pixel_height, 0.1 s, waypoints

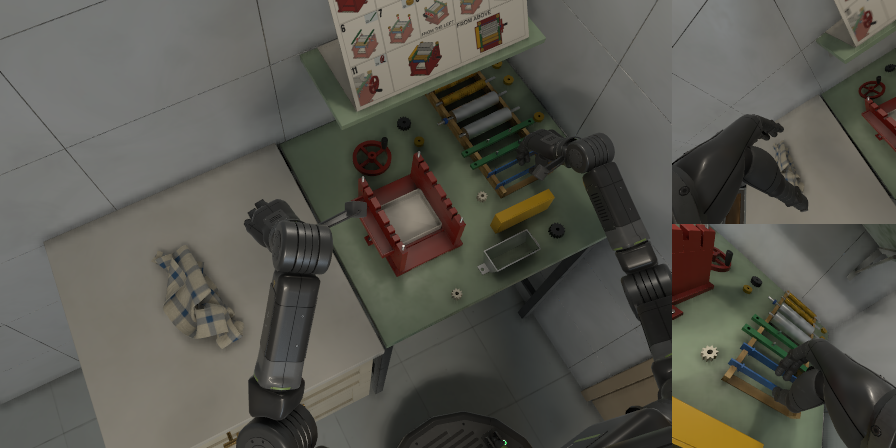R 423 1261 726, 0 100 0, -47 0 89, 15, tips 15 32 125, 23 62 126, 6 62 126, -10 40 66, -21 39 60. L -114 942 402, 0 100 0, 54 0 -84, 96, tips 15 12 123, 21 -106 124, 4 -106 125, -13 -107 122, -28 -104 102. Base. Camera 1329, -3 91 42, 100 3 0

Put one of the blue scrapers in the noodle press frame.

R528164066500500501500t500500499i500501500m500499500r500500500l500501499 L287239387500500500500 B500500500
